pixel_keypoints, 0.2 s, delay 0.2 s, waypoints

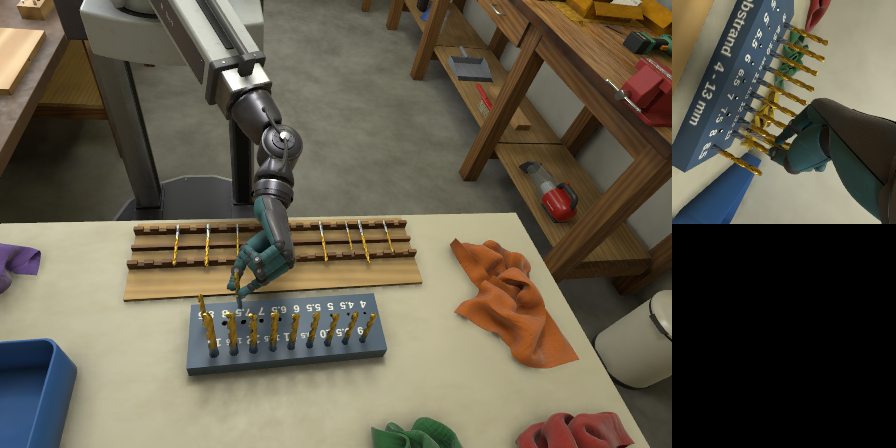R -143 92 603, -66 70 -26, 75 60 -28, 0, tips 21 37 123, 21 56 121, 6 29 74, -9 26 81, -17 28 71. Base. Camera 1468, 15 -64 -75

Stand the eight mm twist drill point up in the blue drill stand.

R459508506398585500407598499t501508497i499494498m500500500r500500500l500500500 B499501500
